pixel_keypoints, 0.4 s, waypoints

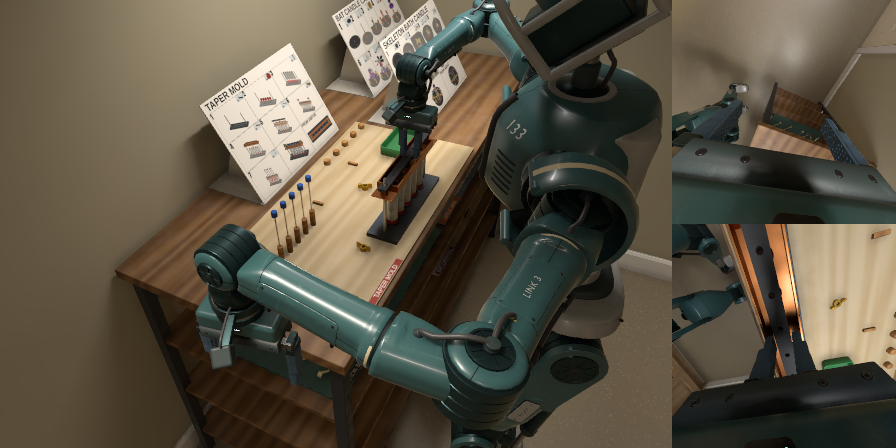R 179 -175 1302, 5 76 64, -88 -27 39, 23. L -113 197 759, 6 76 64, -95 -16 27, 110. Base. Camera 1742, -5 -76 -65

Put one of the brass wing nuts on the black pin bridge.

R574319495582389494563383496 L405623500 B500500500
